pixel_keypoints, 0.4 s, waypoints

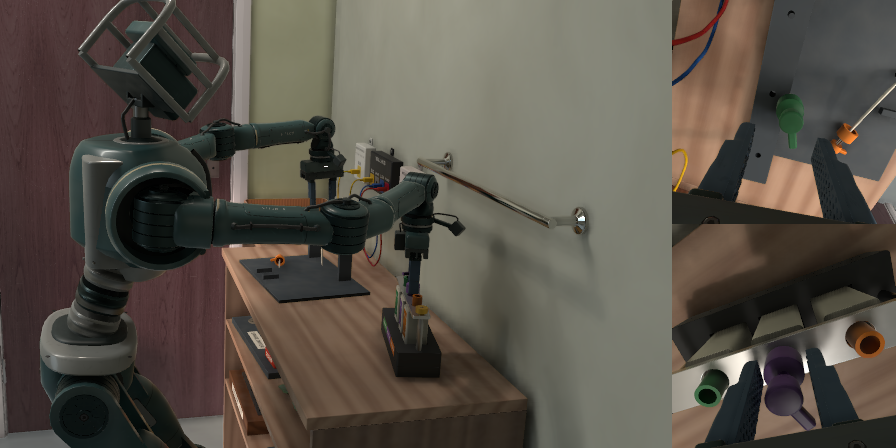R 163 128 1720, -4 97 24, -5 24 -97, 35. L -37 -59 2255, 1 96 27, -92 12 -38, 45. Base. Camera 689, 5 -97 -24

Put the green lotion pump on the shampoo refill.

R580499498575574500577588496 L485409501476474501494471500 B500500500
